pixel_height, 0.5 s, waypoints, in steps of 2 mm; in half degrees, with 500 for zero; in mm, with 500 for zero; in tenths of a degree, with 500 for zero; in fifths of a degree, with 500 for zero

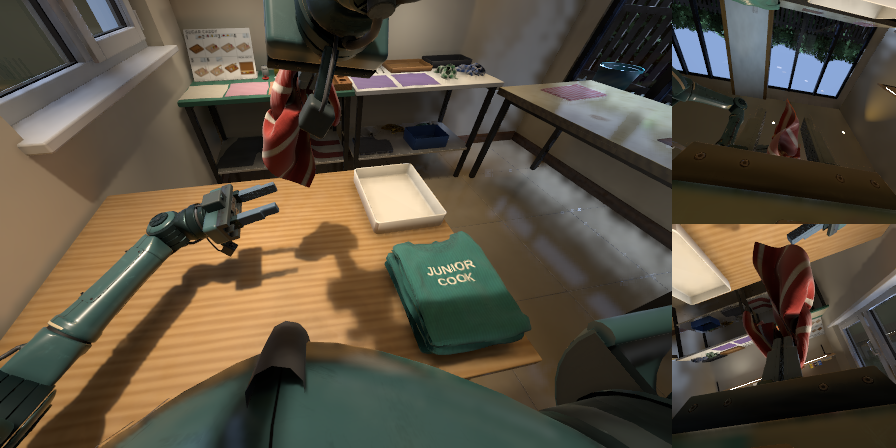R -37 96 363, -28 56 78, -96 -15 -24, 2. L -127 302 361, 95 -24 20, -21 -5 98, 50. Base. Head -10 46. Camera 1316, 0 72 69, 100 0 0

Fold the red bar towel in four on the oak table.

R305060622500500500498 L274197513502506466500 B500500500
